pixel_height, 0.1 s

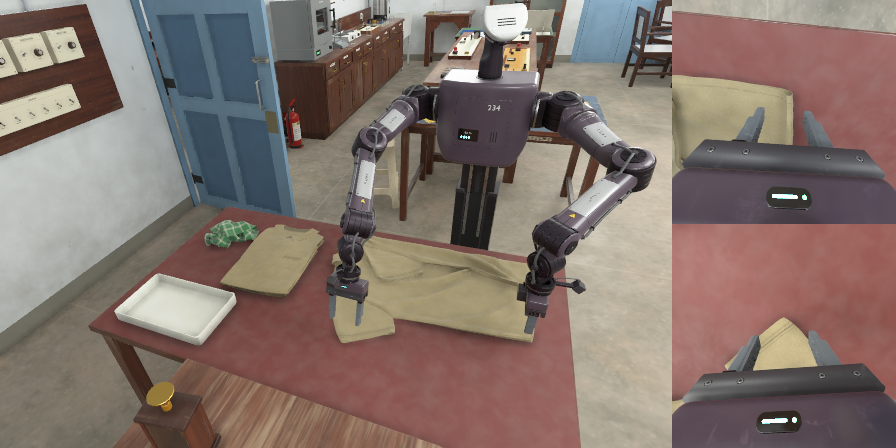R -33 858 811, -12 95 -29, -91 1 42, 70. L 470 859 766, 0 100 0, -39 0 -92, 55. Base. Camera 932, -4 55 83, 100 7 0

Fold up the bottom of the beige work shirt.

R344320062500499500500 L527323060501500500500 B500500500
